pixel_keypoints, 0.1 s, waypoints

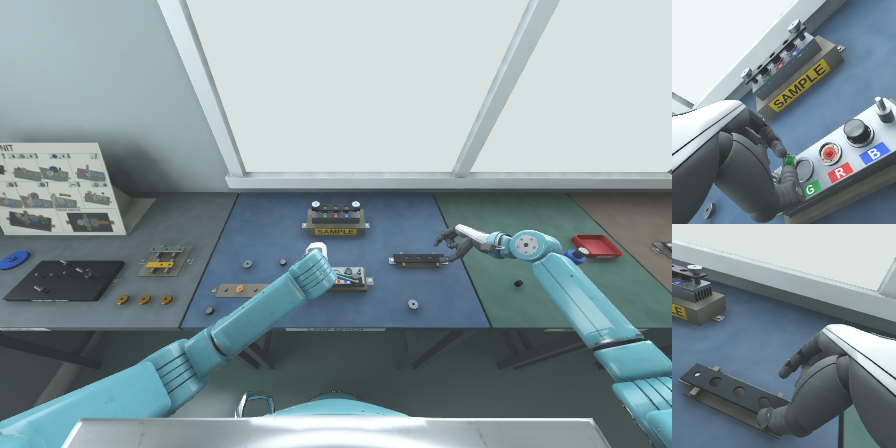R 311 80 666, -51 57 64, 0 -74 67, 27, tips 15 18 124, 15 76 126, 7 44 74. L -44 129 625, -1 62 78, 14 77 -62, 6, tips 18 -32 107, 18 -61 108, 7 -44 65. Base. Head 0 48. Camera 606, 0 -67 -74

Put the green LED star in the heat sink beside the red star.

R640505499604546504601531495t500500500i500500500m500500499 L482535511485574514484565505t500498498i500504498m500500500 B500500500 E501501
